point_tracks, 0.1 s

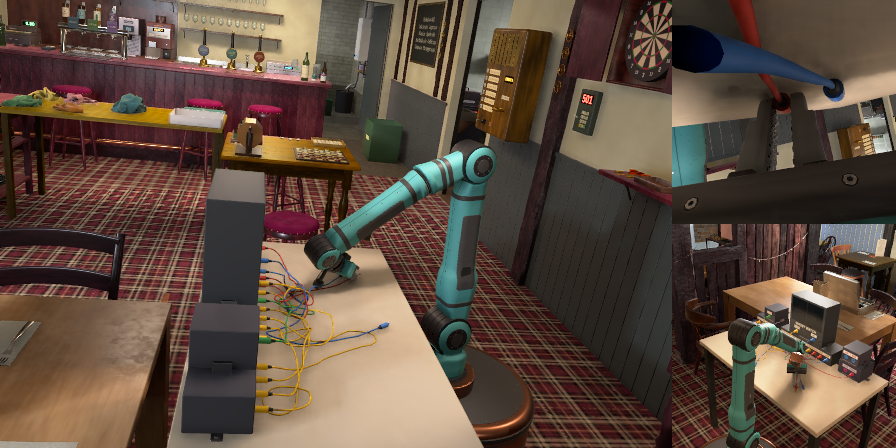R 51 169 1871, 42 39 82, -80 -28 54, 12. Camera 767, 12 -94 -32
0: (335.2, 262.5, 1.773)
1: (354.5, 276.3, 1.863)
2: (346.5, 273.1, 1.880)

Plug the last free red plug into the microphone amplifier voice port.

0: (341.1, 250.5, 1.778)
1: (357.7, 264.6, 1.872)
2: (352.6, 262.7, 1.883)
